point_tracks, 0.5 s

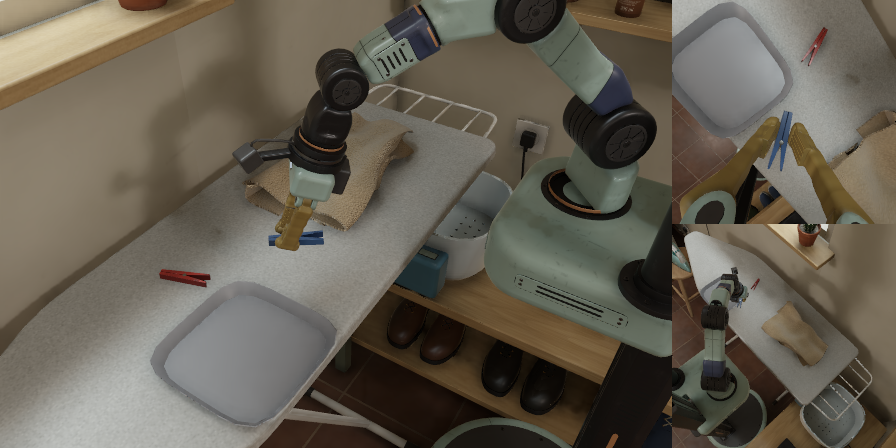R -62 11 784, -30 75 59, -8 -64 77, 14. Camera 1492, 0 -77 -64
0: (313.5, 156.9, 0.713)
1: (287.7, 240.1, 0.771)
2: (287.2, 223.4, 0.797)

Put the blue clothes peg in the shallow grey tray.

0: (283.6, 217.4, 0.644)
1: (259.6, 305.8, 0.699)
2: (255.3, 294.1, 0.713)
